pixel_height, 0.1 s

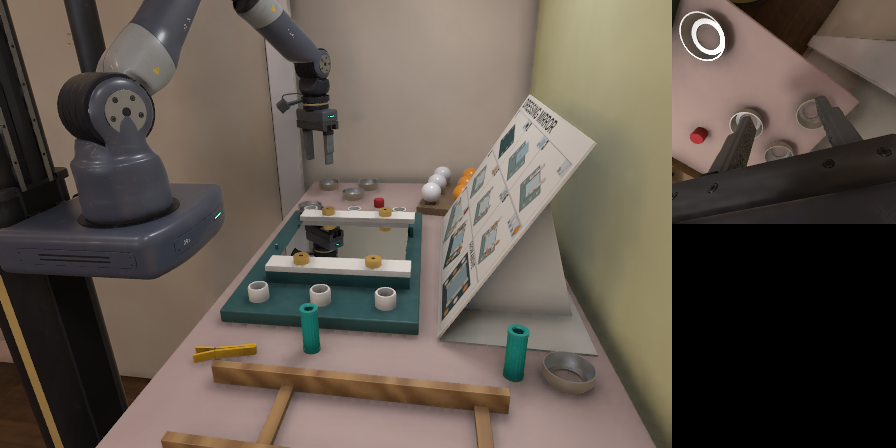R -55 272 1136, 1 100 0, -64 1 77, 67. Base. Camera 375, -2 37 93, 100 5 0

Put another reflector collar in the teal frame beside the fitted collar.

R322154102501474500500 B500500500
